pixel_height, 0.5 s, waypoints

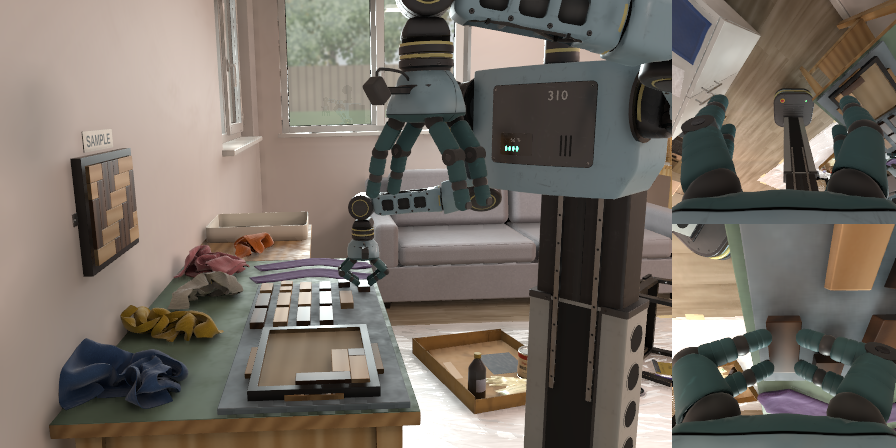R 63 472 1491, 0 100 0, -100 0 -3, 20, tips 19 -18 108, 19 18 108, -19 18 108, -19 -18 109. L 101 95 661, 0 100 0, -66 0 75, 112, tips 19 66 131, 19 -66 131, -19 -66 131, -19 66 131. Camera 491, 0 20 98, 100 2 0

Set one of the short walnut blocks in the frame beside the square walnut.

R361277046500500500485t500506496i500491495m500491495r500510494 L424189396500500500500
